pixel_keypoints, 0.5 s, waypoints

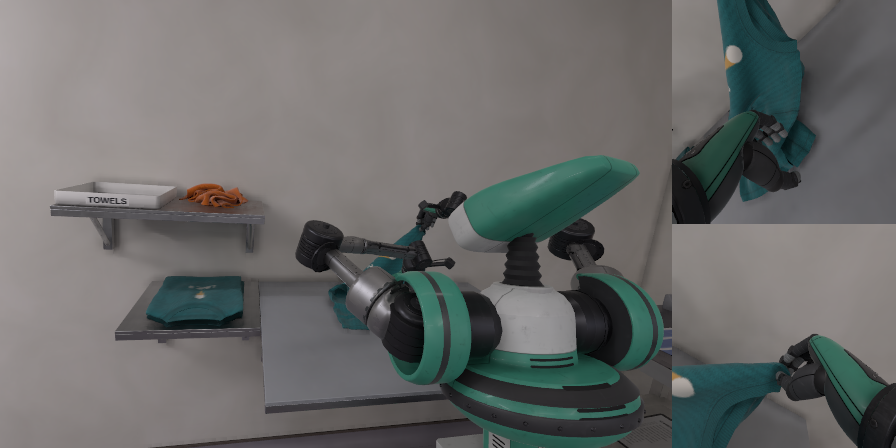R 323 19 1377, -18 78 61, -16 -63 76, 0, tips 18 47 121, 22 61 125, 4 57 124, -13 54 122, -27 56 110. L 220 257 1166, -9 98 19, 13 20 -97, 58, tips 15 -11 125, 21 -83 126, 4 -83 126, -12 -84 122, -28 -86 109. Base. Camera 1354, 9 -98 -19

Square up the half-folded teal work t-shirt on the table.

R595467500586509497583502503t502521488i498482494m500493497r500500500l500500500 L571582532569640536564627526t500498500i500503500m500502500r500503500l500502500
